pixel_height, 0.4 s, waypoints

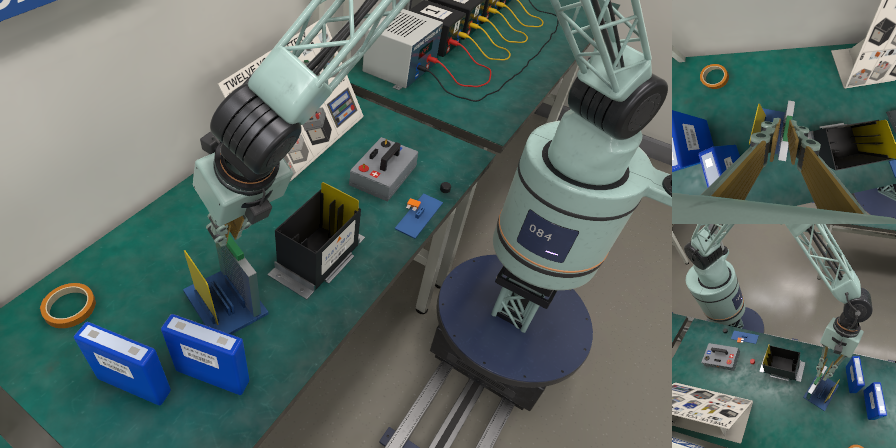R -171 713 664, -25 91 33, 79 -1 62, 17. Base. Camera 932, 3 72 69, 100 -3 0

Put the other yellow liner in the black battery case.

R197248210500505502500
